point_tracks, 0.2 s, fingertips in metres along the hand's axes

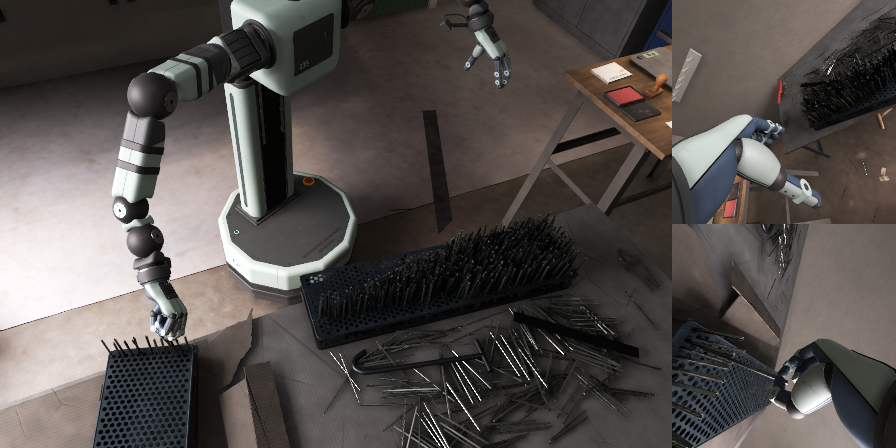R -348 232 1065, -31 94 11, 88 33 -33, 0, tips 15 32 91, 16 45 92, 6 36 57, -8 35 51. L 368 -369 1318, -4 64 76, -73 -54 42, 81, tips 13 10 103, 18 -89 104, 3 -89 105, -11 -90 102. Base. Camera 1161, 4 -65 -76
0: (178.5, 282.6, 1.052)
1: (158.1, 336.2, 1.069)
2: (165.8, 340.2, 1.062)
3 thumb: (0.015, 0.032, 0.091)
4 index: (0.016, 0.045, 0.092)
5 middle: (0.006, 0.036, 0.057)
6 ring: (-0.008, 0.035, 0.051)
10: (495.8, 30.3, 1.227)
11: (465.9, 66.3, 1.339)
12: (500.1, 83.4, 1.297)
13 thumb: (0.013, 0.010, 0.103)
14 index: (0.018, -0.089, 0.104)
15 middle: (0.003, -0.089, 0.105)
16 ring: (-0.011, -0.090, 0.102)
base: (0.000, 0.000, 0.000)

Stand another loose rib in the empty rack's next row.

0: (178.3, 282.3, 1.053)
1: (158.1, 335.9, 1.070)
2: (165.9, 339.9, 1.063)
3 thumb: (0.015, 0.034, 0.089)
4 index: (0.016, 0.043, 0.090)
5 middle: (0.005, 0.036, 0.058)
10: (495.7, 30.2, 1.227)
11: (465.8, 66.3, 1.339)
12: (500.1, 83.3, 1.297)
